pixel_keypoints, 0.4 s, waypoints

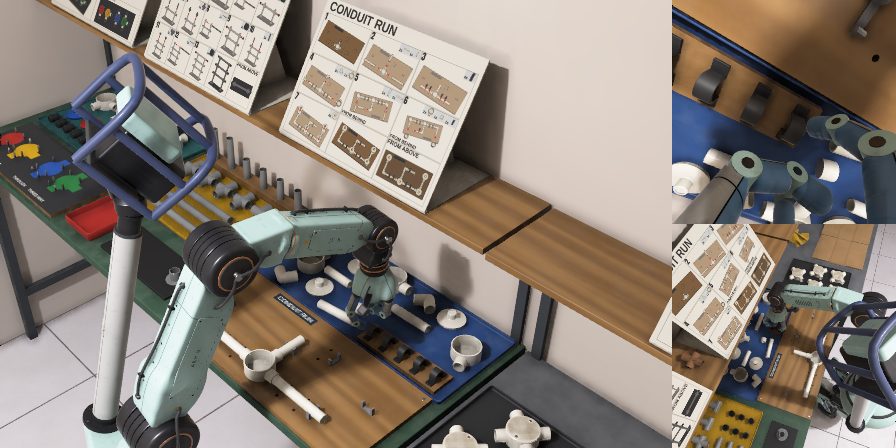R 86 204 1822, 5 78 63, -69 -43 59, 41, tips 0 26 104, 26 15 147, -26 15 146. Base. Camera 1294, 0 -81 -58

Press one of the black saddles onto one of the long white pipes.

R542593512550668508530647508t500501502i500500499m500500500 B500500500
